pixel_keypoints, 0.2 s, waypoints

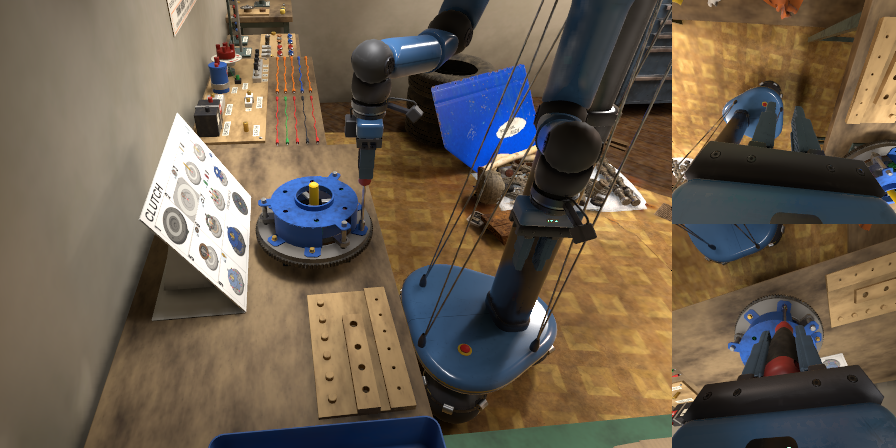R 62 -118 948, -2 78 63, 0 63 -78, 33. L 339 65 792, -2 79 61, -100 -5 2, 24. Base. Camera 742, 1 -78 -63

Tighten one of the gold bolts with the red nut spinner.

R532336500531412486526418515 L711470500 B500500500
